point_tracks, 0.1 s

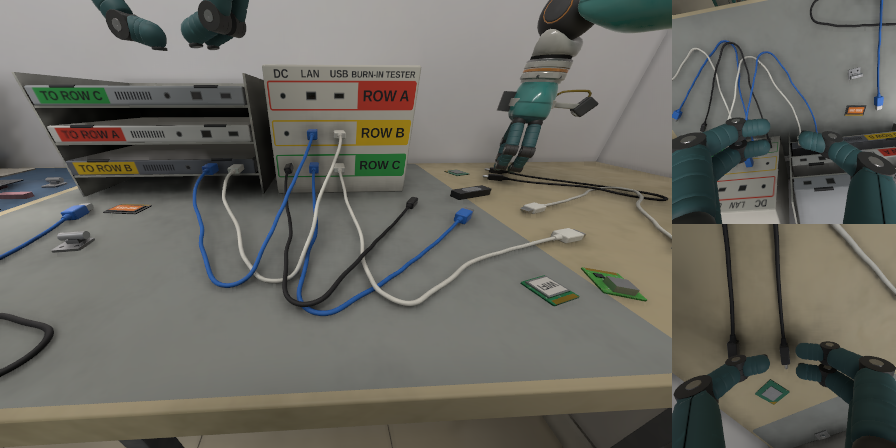R 331 -109 446, -6 87 50, -44 42 -79, 25, tips 0 -23 130, 12 19 131, -12 19 131. L -126 -144 185, 2 83 55, -99 -7 13, 27, tips 0 23 130, 12 -21 131, -12 -21 130. Base. Head 0 29. Camera 141, 0 -88 -48
0: (530.9, 99.9, 0.387)
1: (499.3, 166.0, 0.464)
2: (502.8, 171.2, 0.428)
3: (0.000, -0.023, 0.130)
4: (0.012, 0.019, 0.131)
5: (-0.012, 0.019, 0.131)
10: (91.9, -238.1, 0.119)
11: (156.9, 49.5, 0.188)
12: (208.1, 47.4, 0.182)
13: (0.000, 0.023, 0.130)
14: (0.012, -0.021, 0.131)
15: (-0.012, -0.021, 0.130)
base: (0.000, 0.000, 0.000)
head: (0.001, 0.499)

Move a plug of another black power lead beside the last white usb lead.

0: (530.9, 100.0, 0.387)
1: (499.6, 166.5, 0.461)
2: (502.5, 170.9, 0.431)
3: (0.000, -0.020, 0.129)
4: (0.012, 0.017, 0.130)
5: (-0.012, 0.017, 0.130)
10: (91.9, -238.2, 0.119)
11: (156.7, 49.5, 0.188)
12: (208.2, 47.3, 0.182)
13: (0.000, 0.023, 0.129)
14: (0.012, -0.022, 0.131)
15: (-0.012, -0.022, 0.130)
head: (-0.001, 0.499)
